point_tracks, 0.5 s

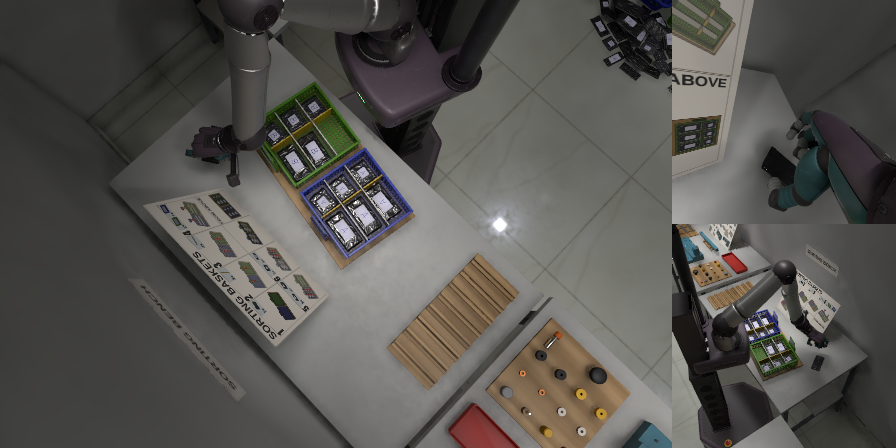R -326 -174 1176, -9 11 99, -99 -10 -8, 40, tips 15 10 115, 15 85 116, 6 44 74, -10 40 66, -22 39 59. Base. Camera 1972, 0 -16 -99
0: (203.0, 144.6, 1.057)
1: (223.5, 158.5, 1.178)
2: (200.7, 156.0, 1.173)
3: (0.015, 0.010, 0.115)
4: (0.015, 0.085, 0.116)
5: (0.006, 0.044, 0.074)
6: (-0.010, 0.040, 0.066)
7: (-0.022, 0.039, 0.059)
base: (0.000, 0.000, 0.000)

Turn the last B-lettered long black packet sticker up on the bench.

0: (194.6, 111.4, 1.089)
1: (218.8, 131.8, 1.206)
2: (197.8, 127.2, 1.208)
3: (0.015, 0.010, 0.116)
6: (-0.010, 0.041, 0.066)
7: (-0.021, 0.039, 0.059)
